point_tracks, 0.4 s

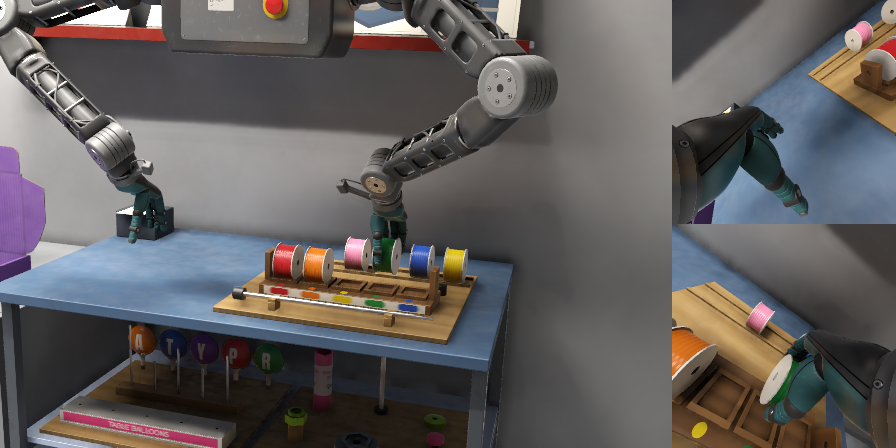R 101 65 1684, -4 97 23, 30 -21 93, 74, tips 16 4 124, 21 93 126, 4 93 125, -13 93 121. L -403 17 1685, -3 97 23, -30 21 -93, 96, tips 15 12 123, 21 -106 124, 4 -106 125, -13 -107 122. Base. Camera 544, 3 -97 -23
0: (384.9, 198.2, 1.657)
1: (376.6, 258.7, 1.640)
2: (387.2, 248.0, 1.728)
3: (0.016, 0.004, 0.124)
4: (0.021, 0.093, 0.126)
5: (0.004, 0.093, 0.125)
6: (-0.013, 0.093, 0.121)
10: (145.2, 175.4, 1.657)
11: (131.8, 236.9, 1.631)
12: (160.4, 224.9, 1.738)
13: (0.015, 0.012, 0.123)
14: (0.021, -0.106, 0.124)
15: (0.004, -0.106, 0.125)
16: (-0.013, -0.107, 0.122)
base: (0.000, 0.000, 0.000)

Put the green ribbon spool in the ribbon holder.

0: (380.2, 205.7, 1.625)
1: (372.8, 266.5, 1.616)
2: (382.1, 256.9, 1.689)
3: (0.016, 0.025, 0.123)
4: (0.021, 0.084, 0.126)
5: (0.004, 0.087, 0.125)
6: (-0.012, 0.090, 0.122)
10: (145.0, 175.5, 1.657)
11: (131.6, 237.0, 1.631)
12: (160.2, 225.0, 1.738)
